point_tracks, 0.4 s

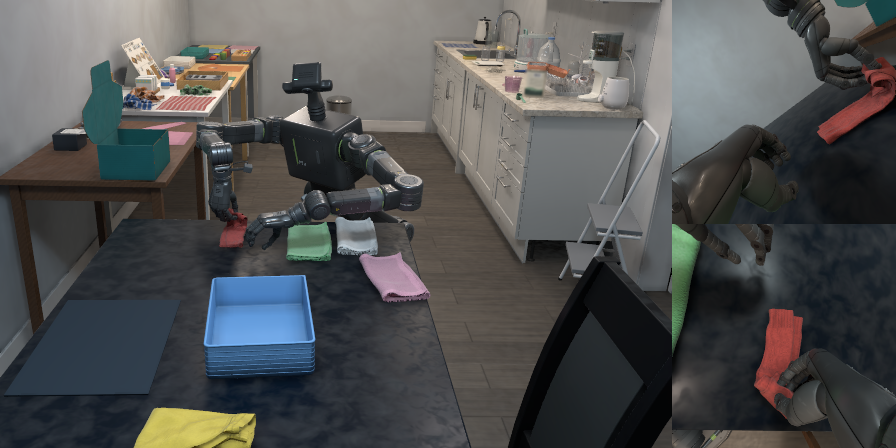R -342 -35 2250, 25 50 83, -34 85 -40, 4, tips 16 41 122, 21 59 124, 4 60 124, -12 56 121, -27 57 109. L -241 59 2067, -47 84 27, 87 40 28, 30, tips 15 -24 124, 21 -69 125, 4 -69 125, -12 -69 122, -28 -71 109. Base. Camera 1632, 2 -93 -37
0: (219.4, 193.5, 2.150)
1: (235.0, 209.6, 2.255)
2: (232.2, 215.5, 2.245)
3: (0.016, 0.041, 0.122)
4: (0.021, 0.059, 0.124)
5: (0.004, 0.060, 0.124)
6: (-0.012, 0.056, 0.121)
7: (-0.027, 0.057, 0.109)
10: (274.5, 209.3, 2.034)
11: (264.4, 245.2, 2.074)
12: (249.9, 238.9, 2.061)
13: (0.015, -0.024, 0.124)
14: (0.021, -0.069, 0.125)
15: (0.004, -0.069, 0.125)
16: (-0.012, -0.069, 0.122)
17: (-0.028, -0.071, 0.109)
base: (0.000, 0.000, 0.000)

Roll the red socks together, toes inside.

0: (220.8, 193.9, 2.174)
1: (238.5, 210.2, 2.274)
2: (235.9, 215.1, 2.266)
3: (0.017, 0.049, 0.119)
4: (0.021, 0.053, 0.123)
5: (0.004, 0.059, 0.123)
10: (274.5, 209.3, 2.035)
11: (264.4, 245.1, 2.074)
12: (249.8, 238.8, 2.061)
13: (0.015, -0.023, 0.124)
